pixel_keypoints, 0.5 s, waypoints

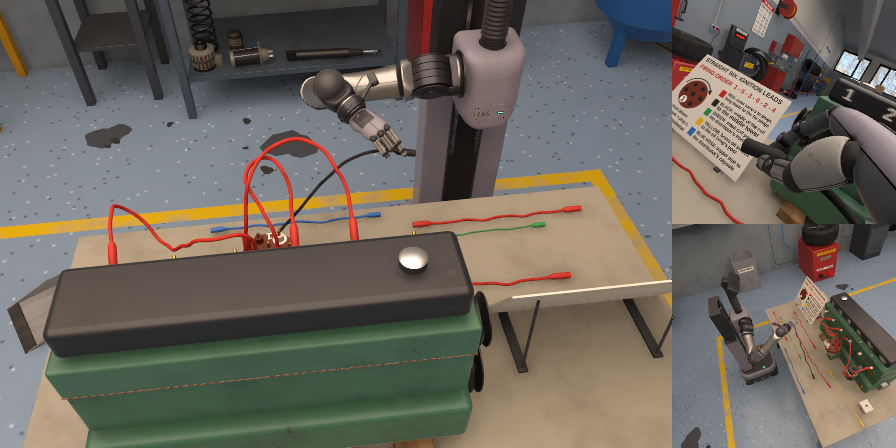R 129 -152 1265, 62 67 42, 27 32 -91, 0, tips 21 34 104, 18 56 107, 4 29 64, -8 32 86. Base. Camera 1102, -4 -69 -72

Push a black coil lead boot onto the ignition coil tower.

R526326500558388502563392498t499516493i500487498m500500501r500498498 B504486500
